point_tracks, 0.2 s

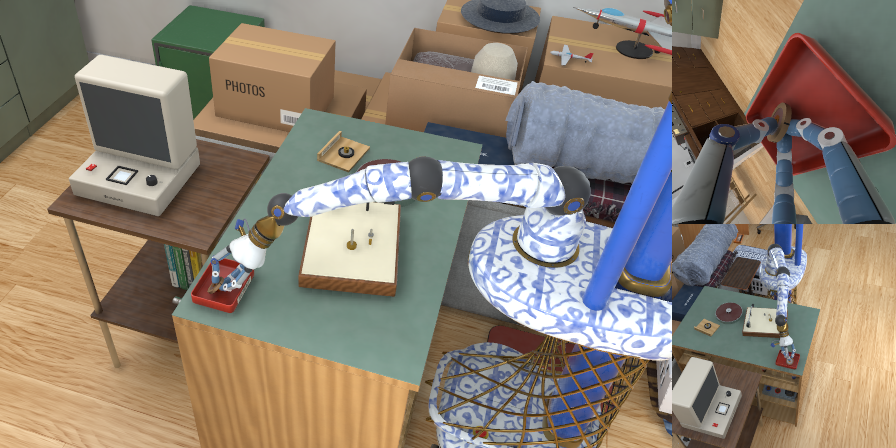R -273 141 1588, -61 70 38, 79 56 26, 8, tips 0 -17 146, 9 5 146, -7 5 147. Base. Camera 2070, 3 -73 -68
0: (250.1, 247.7, 1.543)
1: (217.3, 278.5, 1.584)
2: (226.9, 284.5, 1.591)
3: (0.000, -0.017, 0.146)
4: (0.009, 0.005, 0.146)
5: (-0.007, 0.005, 0.147)
base: (0.000, 0.000, 0.000)

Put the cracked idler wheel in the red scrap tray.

0: (250.2, 247.6, 1.543)
1: (215.5, 277.2, 1.583)
2: (228.7, 285.7, 1.593)
3: (0.000, -0.023, 0.146)
4: (0.015, 0.009, 0.146)
5: (-0.014, 0.009, 0.147)
